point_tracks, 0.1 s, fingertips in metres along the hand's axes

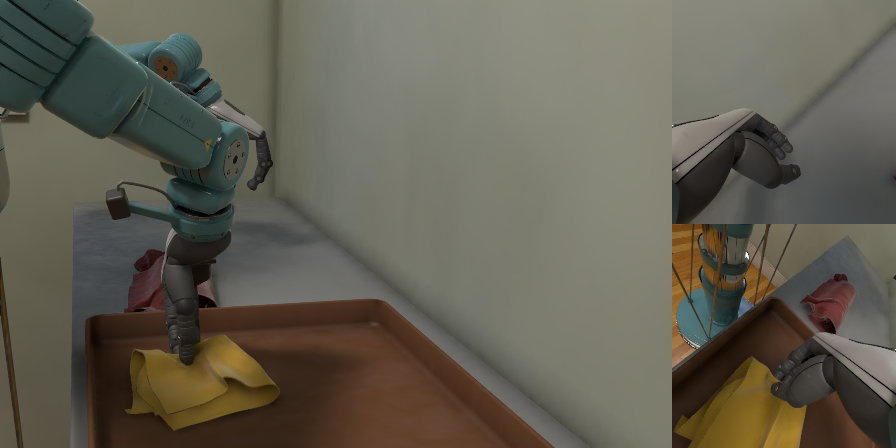R -158 135 909, 6 99 -12, -28 13 95, 2, tips 15 39 123, 21 55 125, 4 56 125. L -155 -70 1418, -3 98 21, -97 3 -25, 20, tips 15 -29 124, 21 -64 126, 4 -64 126. Base. Camera 353, 3 -98 -21
0: (180.1, 238.4, 0.923)
1: (186.2, 351.3, 0.899)
2: (183.9, 351.1, 0.919)
3 thumb: (0.015, 0.039, 0.123)
4 index: (0.021, 0.055, 0.125)
5 middle: (0.004, 0.056, 0.125)
10: (241.2, 107.2, 1.394)
11: (228.7, 180.6, 1.413)
12: (252.8, 180.2, 1.423)
13 thumb: (0.015, -0.029, 0.124)
14 index: (0.021, -0.064, 0.126)
15 middle: (0.004, -0.064, 0.126)
base: (0.000, 0.000, 0.000)

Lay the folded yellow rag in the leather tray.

0: (179.9, 226.1, 0.922)
1: (186.3, 340.4, 0.899)
2: (181.9, 336.4, 0.940)
3 thumb: (0.015, 0.028, 0.124)
4 index: (0.021, 0.066, 0.126)
5 middle: (0.004, 0.065, 0.125)
10: (241.2, 107.2, 1.394)
11: (228.6, 180.6, 1.413)
12: (252.9, 180.3, 1.424)
14 index: (0.021, -0.065, 0.125)
